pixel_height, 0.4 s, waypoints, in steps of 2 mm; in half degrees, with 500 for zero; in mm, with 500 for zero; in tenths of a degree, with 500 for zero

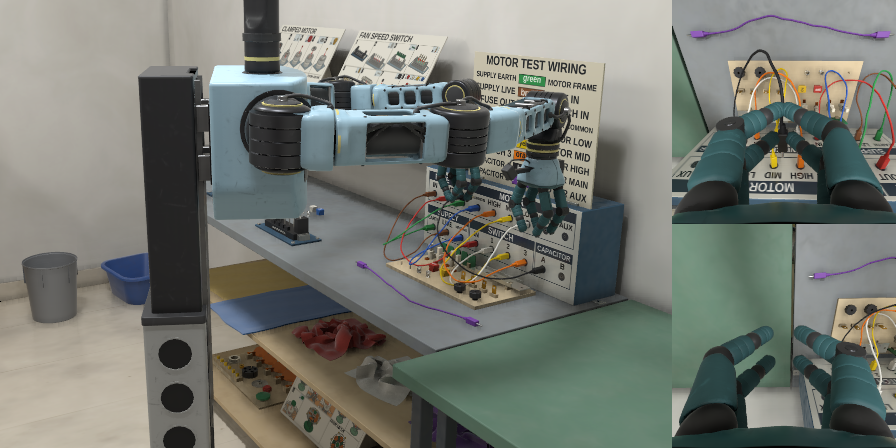R 384 419 1468, 0 100 0, -51 0 86, 20, tips 18 -18 131, 19 18 131, -19 18 131, -19 -18 131. L 270 423 1730, 0 100 -2, -51 2 86, 0, tips 19 4 129, 19 -6 130, -19 -12 131, -19 9 130. Base. Camera 1437, 0 27 96, 100 -1 0

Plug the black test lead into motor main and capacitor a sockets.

R537226508500500500499i500500500m500500500r500500500 L511217490490498492500t500478485i500535473m500538473r500463473 B500500500
